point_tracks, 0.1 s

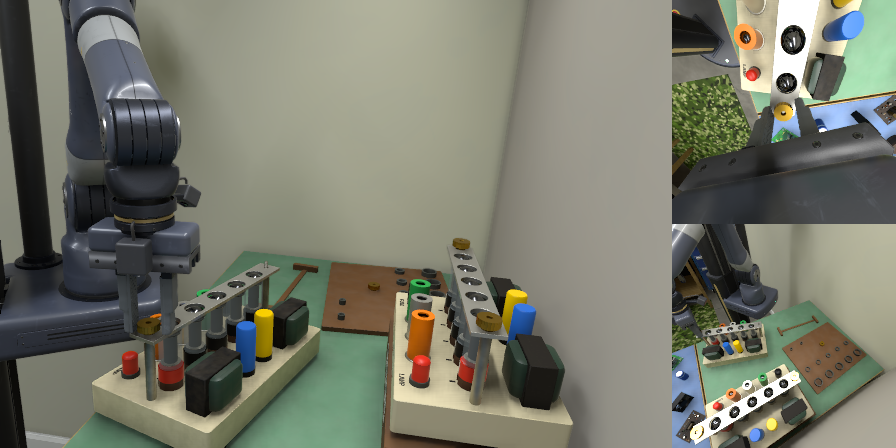R -222 116 598, -6 96 29, 100 6 1, 33. Base. Camera 1255, 7 -96 -29
0: (144.3, 224.2, 0.563)
1: (126.8, 318.8, 0.597)
2: (171.1, 321.4, 0.598)
base: (0.000, 0.000, 0.000)

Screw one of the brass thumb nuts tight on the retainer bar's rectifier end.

0: (144.2, 223.7, 0.562)
1: (124.9, 322.1, 0.588)
2: (172.1, 317.6, 0.606)
